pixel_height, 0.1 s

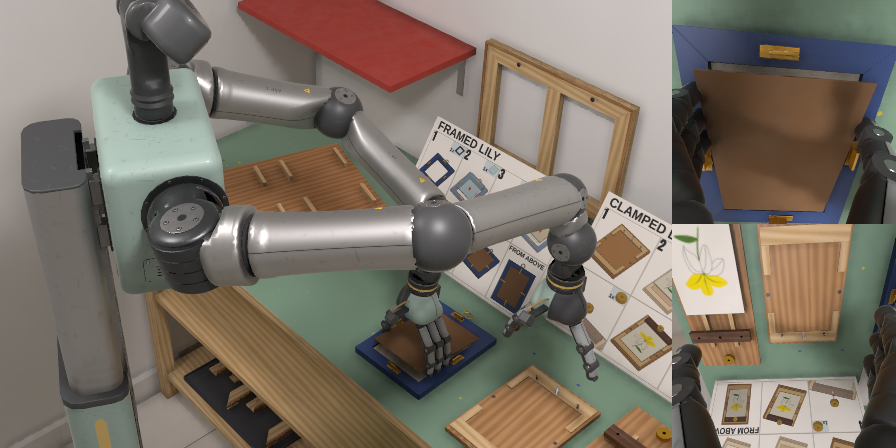R 365 1209 1230, 0 100 0, -67 0 74, 126, tips 0 -82 141, 23 80 144, 0 80 143, -23 79 144. L 142 1406 1440, -10 99 -7, -68 -2 74, 125, tips 0 71 145, 23 -71 145, 0 -71 145, -23 -71 145. Base. Camera 1443, 0 61 80, 100 1 0

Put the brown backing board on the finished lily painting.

Rt500500500i500500500m500500500 L410344038500500500488t500499500i500500501m500500501r500500501 B500500500
